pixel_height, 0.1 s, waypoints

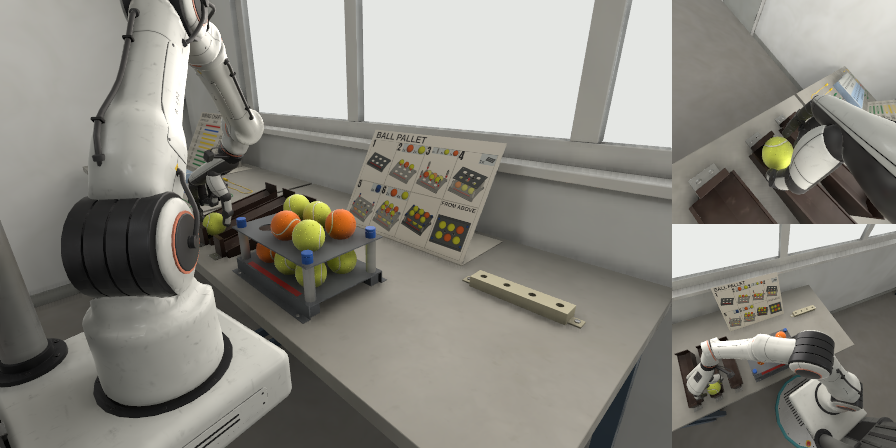R -366 370 1024, 0 100 0, -88 0 47, 46, tips 21 20 176, 22 113 178, 9 61 105, -14 57 93, -31 56 84. Base. Camera 436, -2 37 93, 100 4 0

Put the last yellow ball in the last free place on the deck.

R213217065500500500486t500511500i500490500m500500500l500500500 B500499500
